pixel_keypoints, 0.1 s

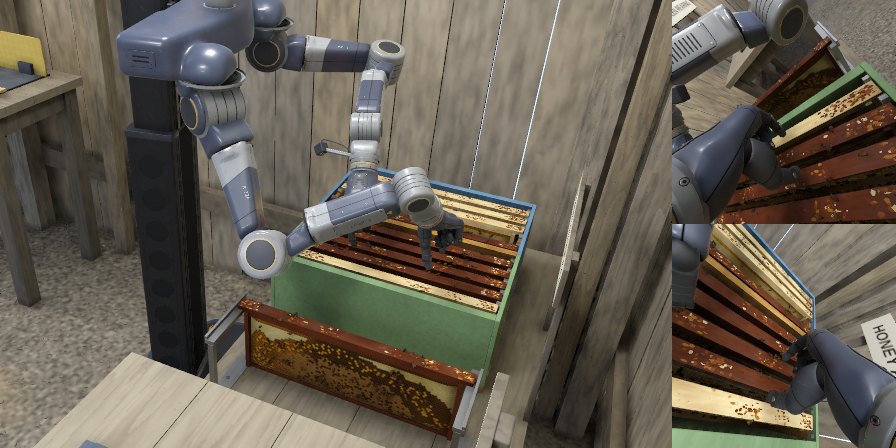R 212 67 1370, 10 88 47, 55 -44 71, 33, tips 15 14 124, 15 80 125, 7 43 72, -10 41 62, -22 40 57. L 46 22 1425, 9 89 44, 22 -45 87, 33, tips 15 -14 124, 15 -80 125, 7 -43 72, -10 -40 63, -22 -39 57. Base. Camera 983, 6 -85 -52

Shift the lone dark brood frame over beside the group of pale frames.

R605456525595538524610522523t500499500i500500500m500501502r500500502l500500502 L525427522527490525525509521t500501500i500499500m500500502r500500502l501500502 B500500500
